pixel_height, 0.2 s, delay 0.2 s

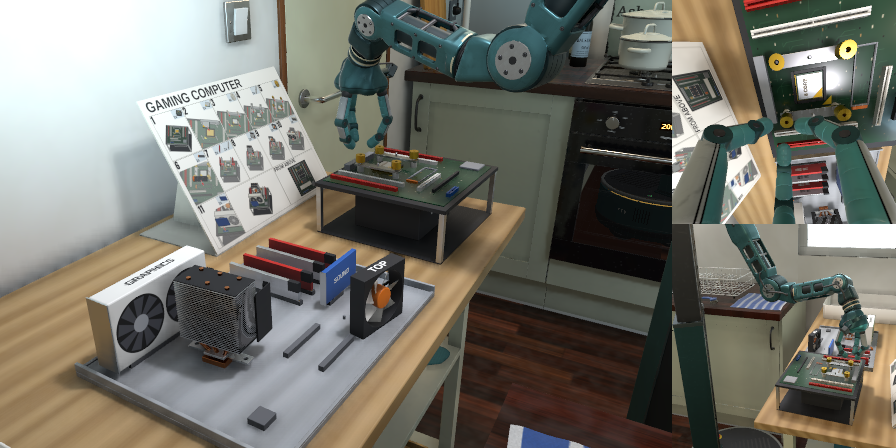R 44 315 1107, -2 100 1, 32 2 -95, 31, tips 0 -24 152, 20 12 153, -20 12 152. Base. Camera 488, 0 41 91, 100 0 0

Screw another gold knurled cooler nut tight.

R358141168498493498501t500500500i500499499m500500500 B500500500
